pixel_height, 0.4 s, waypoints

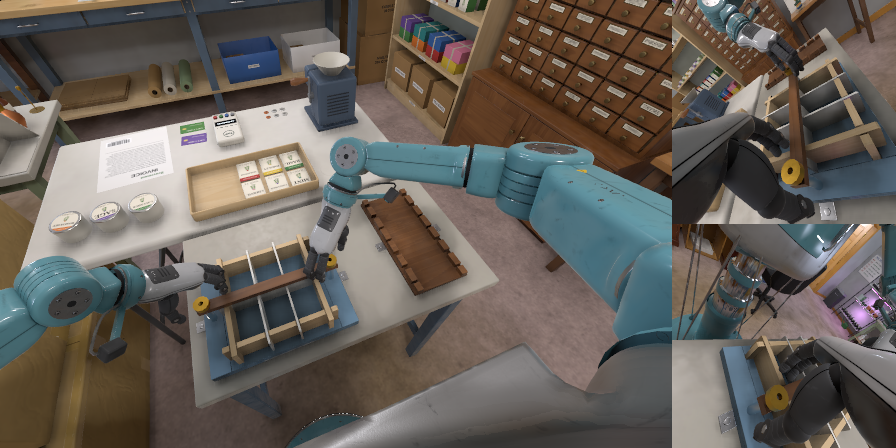R -13 524 315, 0 100 0, -55 0 -84, 70, tips 15 4 124, 24 89 125, 6 89 125. L -258 524 223, 0 100 1, -68 1 -73, 69, tips 15 -5 124, 24 -89 125, 6 -87 125. Base. Camera 622, 0 79 62, 100 0 0

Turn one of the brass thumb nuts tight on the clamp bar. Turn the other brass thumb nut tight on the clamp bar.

R329258105500498500501t500500500i501499500m500500500 L200301101500499500501t500500500i500501500m500499500 B500500500
